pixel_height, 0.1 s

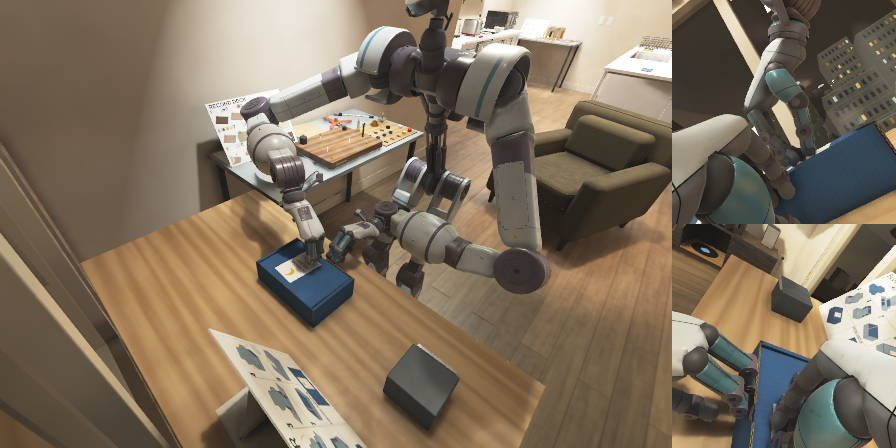R -49 658 692, 0 100 0, 44 0 -90, 4, tips 22 45 153, 31 70 155, 6 70 155. L 22 706 714, -52 65 -55, 39 76 52, 20, tips 22 -37 154, 30 -78 155, 6 -78 154. Base. Camera 751, 2 62 79, 100 -4 0

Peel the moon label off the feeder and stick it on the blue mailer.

R313252090501500500501t500500500i499500500m500500500 L333260045500500500501t499501500m500500500
